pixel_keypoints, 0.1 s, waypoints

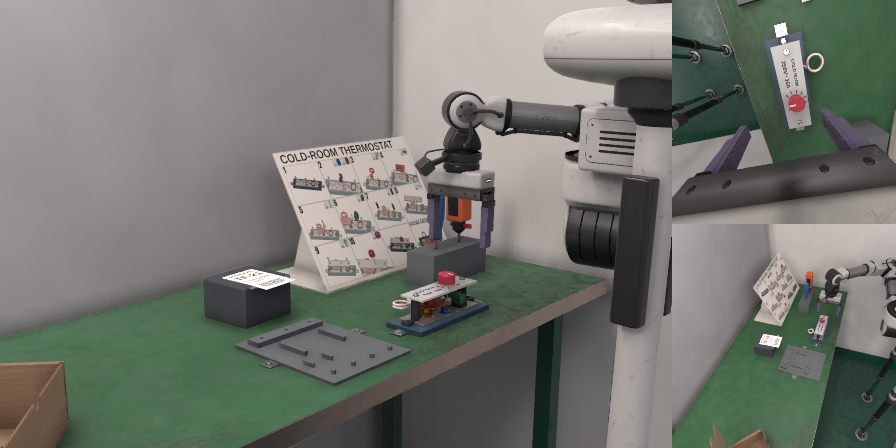R 220 22 1431, 0 98 21, -73 -14 67, 98. Base. Camera 1284, -1 -98 -21

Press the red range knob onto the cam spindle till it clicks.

R631398489660506486600491492 B500500500
